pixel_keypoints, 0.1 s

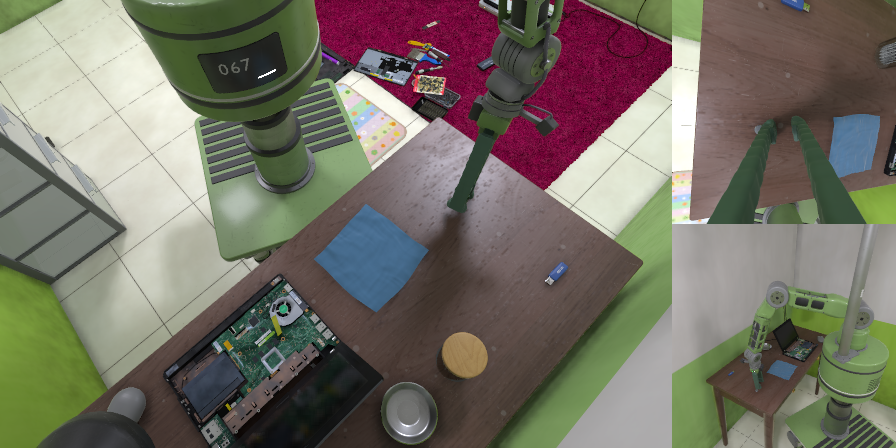R 278 -63 870, -8 67 74, -51 61 -61, 31. Camera 803, -9 -44 -89

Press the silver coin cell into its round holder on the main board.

R648375519633430519625451516
